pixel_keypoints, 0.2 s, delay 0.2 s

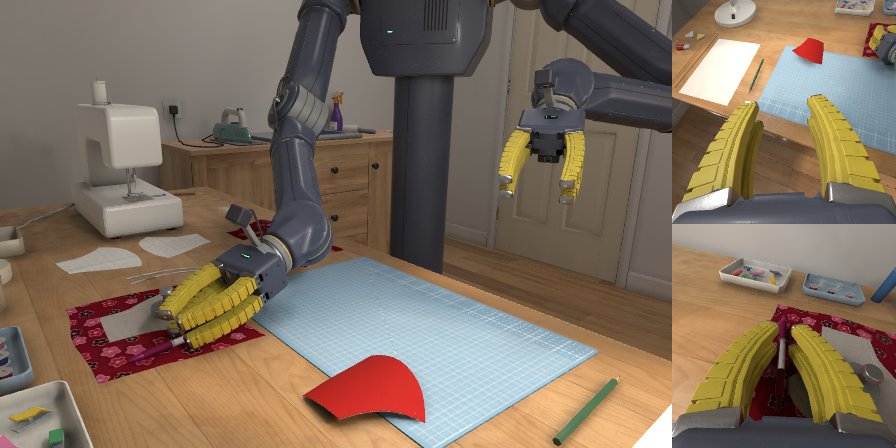R -198 130 623, -62 49 -62, -76 -17 63, 14. L 281 -50 701, -40 73 -55, -87 -12 47, 60. Camera 311, 0 -97 -26

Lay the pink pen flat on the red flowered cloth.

R410574499347658502334647497 L711366500670442499726450502
